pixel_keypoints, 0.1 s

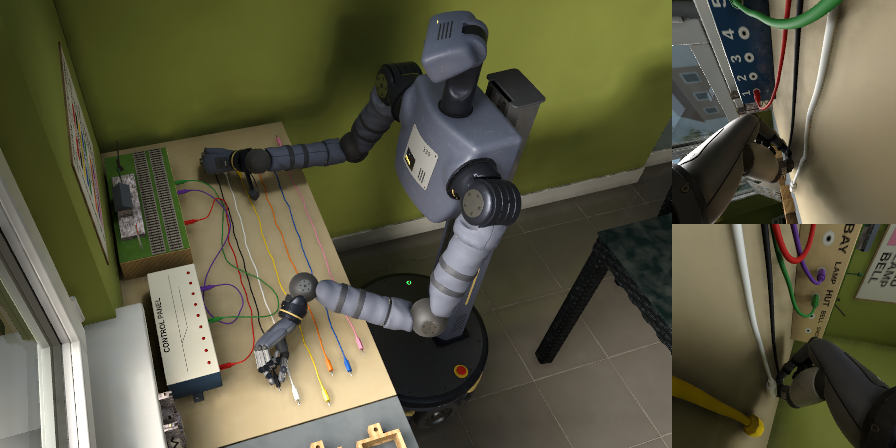R -381 -189 1991, -32 -22 92, -94 18 -29, 0, tips 14 35 124, 16 57 126, 7 43 73, -10 41 65, -21 39 59. L -141 363 1532, 20 98 -8, 94 -17 29, 0, tips 13 -36 125, 16 -58 127, 6 -44 74, -10 -41 65, -22 -40 59. Base. Camera 1413, 5 -65 -76

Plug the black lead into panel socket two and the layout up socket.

R382415500378407500375408501t503515495i503484494m500500497r500500497l501500497 L430653500443726500438728501t503483494i503518492m500500498r500500497l501500498 B500500500
